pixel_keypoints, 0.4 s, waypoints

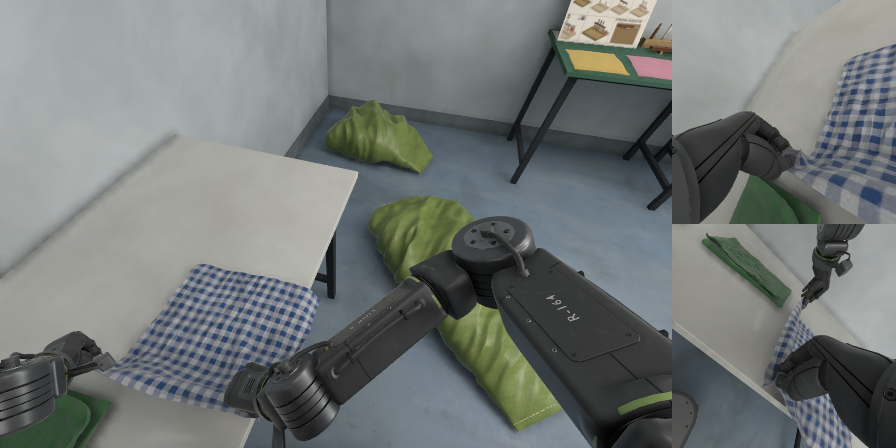R -135 302 503, 0 66 75, -95 -24 20, 0, tips 12 43 101, 18 48 106, 3 48 106, -11 40 102, -24 42 92. L -433 249 549, -3 64 77, 59 63 -50, 0, tips 14 -37 102, 17 -48 106, 4 -45 103, -11 -42 103, -23 -43 92. Base. Head 0 49. Camera 1461, 0 -66 -75

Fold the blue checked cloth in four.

R401743500t502505498i499489496m500494497r500501500l500500500 L215669500t500492497i500509497m500500501l500500500 B493496500
